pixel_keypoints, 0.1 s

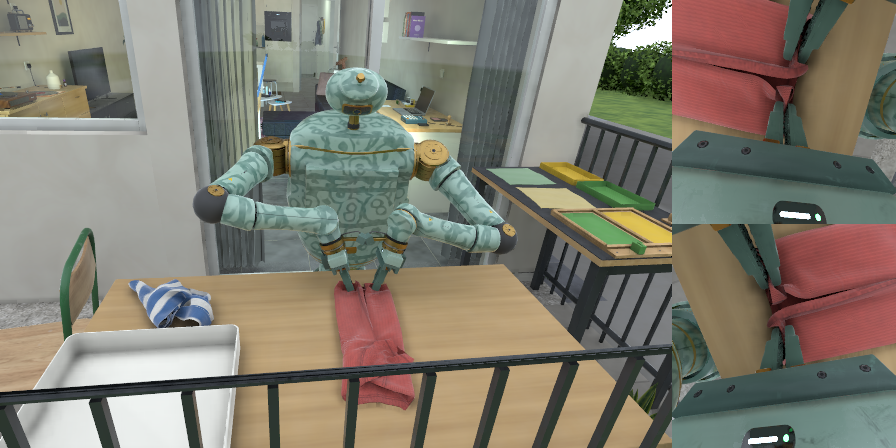R 38 176 1175, 34 88 34, 4 35 -94, 6. L 115 175 1181, -34 89 31, -6 -35 93, 5. Base. Camera 1461, 4 -90 -43

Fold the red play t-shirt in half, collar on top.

R498538497512588501513597494 L555536497538586500539596494 B500500500
